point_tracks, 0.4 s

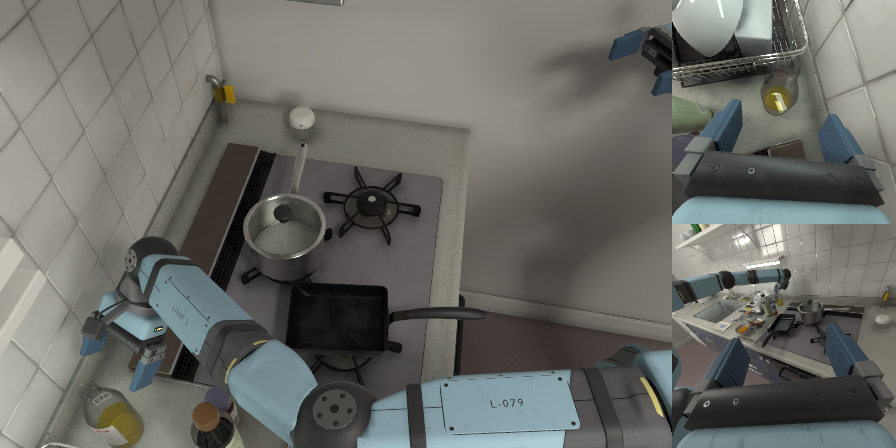R 494 -258 912, -93 33 -17, -36 -71 60, 94. L -336 213 861, -38 91 19, -84 -42 33, 94. Camera 975, 0 -61 -79
0: (699.8, 43.7, 0.932)
1: (664.3, 83.9, 0.878)
2: (616.0, 45.8, 0.946)
10: (140.5, 292.9, 0.838)
11: (90.1, 343.5, 0.880)
12: (143.4, 381.0, 0.842)

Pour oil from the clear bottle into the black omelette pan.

0: (699.9, 43.6, 0.932)
1: (664.4, 83.9, 0.878)
2: (616.1, 45.8, 0.946)
10: (138.8, 297.4, 0.845)
11: (88.8, 347.4, 0.887)
12: (141.6, 384.8, 0.849)
